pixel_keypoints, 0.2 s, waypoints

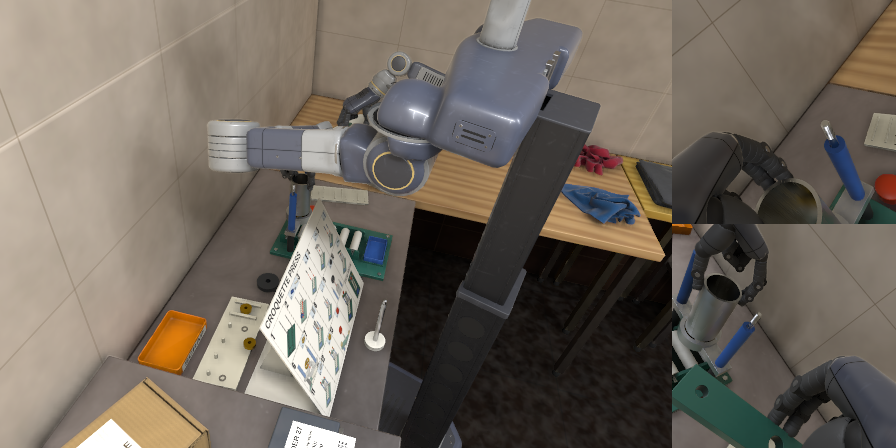R 54 -275 1397, -10 77 63, -97 7 -25, 25, tips 15 24 124, 24 64 126, 6 64 124, -10 43 56, -22 42 51. L -97 -121 1289, 2 68 74, 72 50 -48, 52, tips 15 -13 124, 23 -80 125, 6 -80 125, -10 -43 56, -22 -42 51. Base. Camera 1744, 10 -77 -63

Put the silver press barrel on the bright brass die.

R522308500522363498512364501t501518495i499492497m500490496r500499500l500500500 L461384501471442504457429498t502470493i499514498m501515497r500500499l501501501 B500500500
